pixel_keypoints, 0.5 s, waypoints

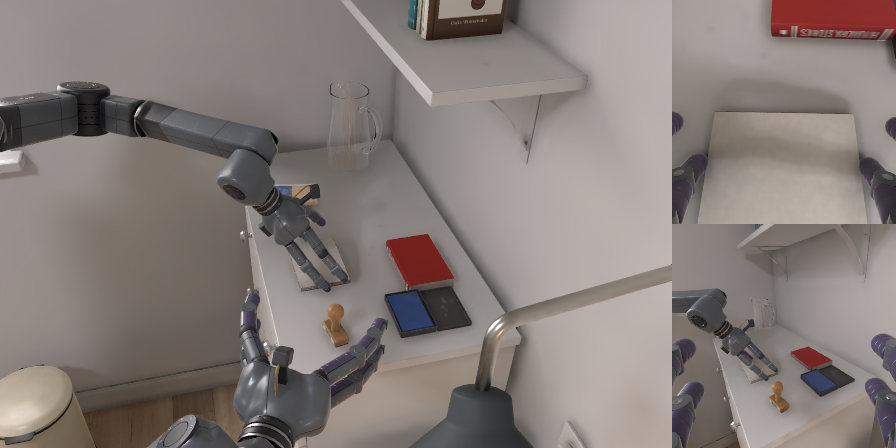R -30 139 834, 24 -52 82, 97 17 -18, 151, tips 22 -87 176, 22 87 176, -22 87 176, -22 -87 176. L -27 64 1330, 56 57 60, 25 57 -78, 151, tips 22 96 170, 22 -96 171, -22 -82 177, -22 83 177. Camera 867, 0 -81 -59

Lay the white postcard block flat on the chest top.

R450752500 L453496501496582501479509501t500500500i500500500m500487495r500513495
